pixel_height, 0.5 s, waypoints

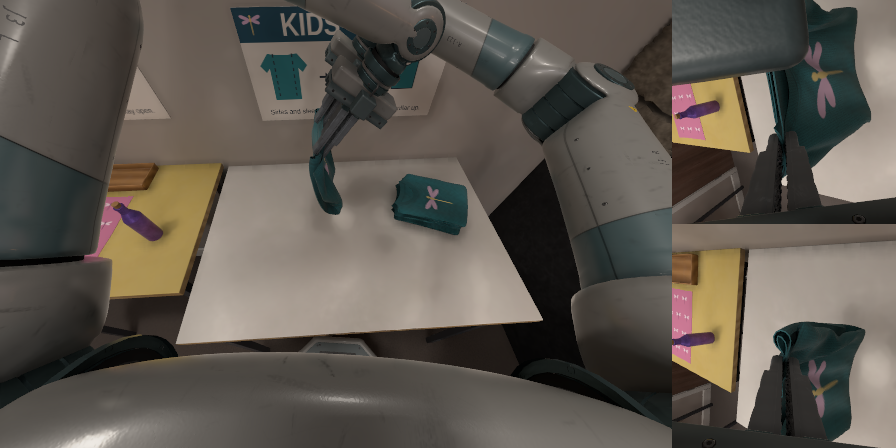R -37 324 539, -57 82 -2, 82 57 2, 5. L -33 324 418, -57 82 -1, 82 57 2, 6. Base. Head 3 56. Camera 664, 0 83 56, 100 0 0

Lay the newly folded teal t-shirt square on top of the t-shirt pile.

R306130321500501491499 L302162321500501491501 B500500500
